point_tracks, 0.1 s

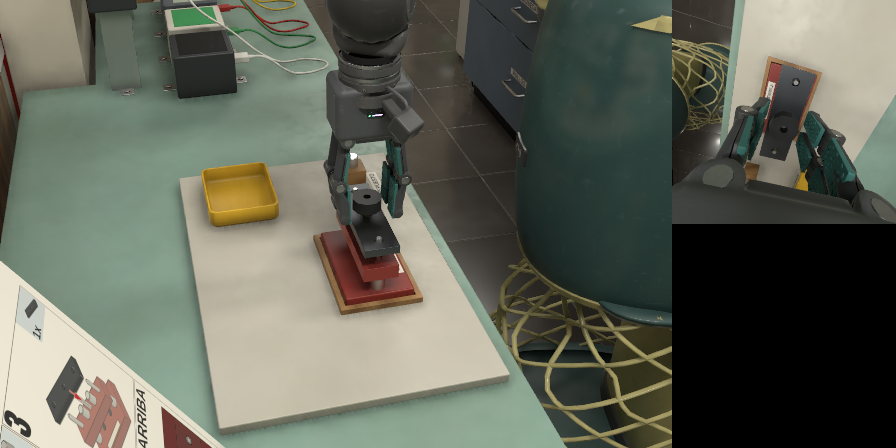R 34 -31 912, 0 81 59, -97 13 -18, 46. Camera 623, 0 -81 -58
0: (367.7, 99.4, 0.842)
1: (393.8, 191.8, 0.918)
2: (337.1, 199.3, 0.906)

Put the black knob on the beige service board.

0: (368.1, 100.0, 0.842)
1: (377.1, 194.6, 0.914)
2: (354.8, 197.5, 0.910)
